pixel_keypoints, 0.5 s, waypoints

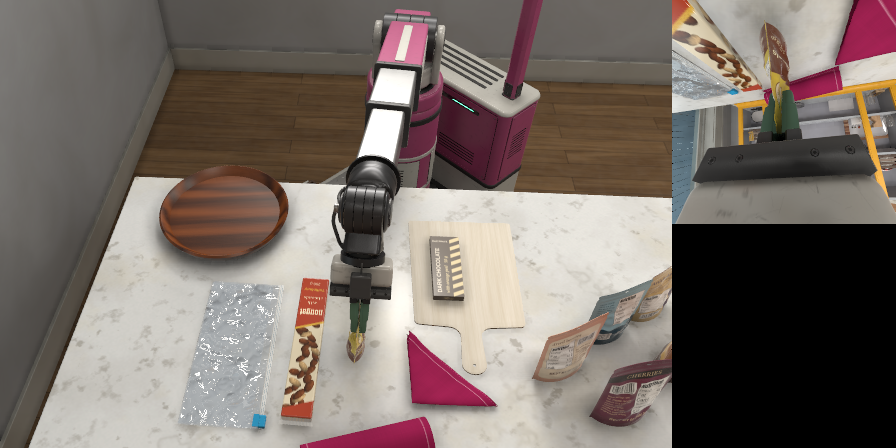R 37 156 1053, -5 96 26, 100 6 -6, 2. Camera 986, -1 -68 -74

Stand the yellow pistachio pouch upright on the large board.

R607447566597549564607550564
